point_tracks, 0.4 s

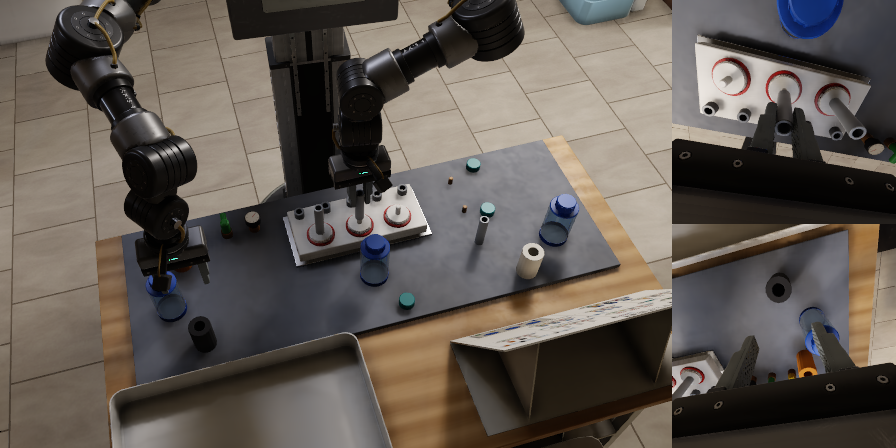R -268 101 1190, 2 59 81, -96 22 -14, 63. L 47 -51 1352, 3 59 81, -96 23 -14, 18. Base. Camera 1200, -3 -59 -81
0: (168.6, 241.4, 1.093)
1: (206.8, 274.5, 1.195)
2: (160.4, 285.5, 1.184)
10: (358.7, 157.6, 1.255)
11: (349.5, 199.7, 1.350)
12: (367.7, 195.4, 1.355)
base: (0.000, 0.000, 0.000)

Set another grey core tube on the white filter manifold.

0: (168.8, 241.3, 1.093)
1: (207.0, 274.6, 1.195)
2: (160.5, 285.5, 1.184)
10: (358.7, 164.0, 1.269)
11: (353.8, 204.1, 1.365)
12: (363.3, 201.9, 1.367)
